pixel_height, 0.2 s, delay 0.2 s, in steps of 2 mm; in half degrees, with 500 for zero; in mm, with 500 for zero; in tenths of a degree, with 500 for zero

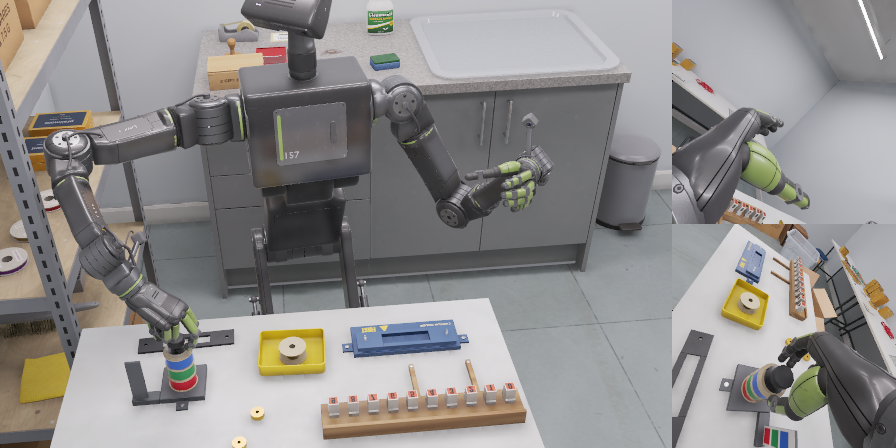R -346 1040 1095, -1 100 1, 97 1 -25, 49, tips 14 15 124, 24 80 125, 6 79 125, -10 41 59, -22 41 53. L 274 795 1253, -90 -9 -42, -43 29 85, 96, tips 15 12 123, 21 -106 124, 4 -106 125, -13 -107 122, -28 -104 102. Base. Camera 2023, -2 58 82, 100 3 0

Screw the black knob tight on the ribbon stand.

R173337491500404500498t501501500i500498500m501499500r500500504l500499505 L487182614500500500500 B500500500
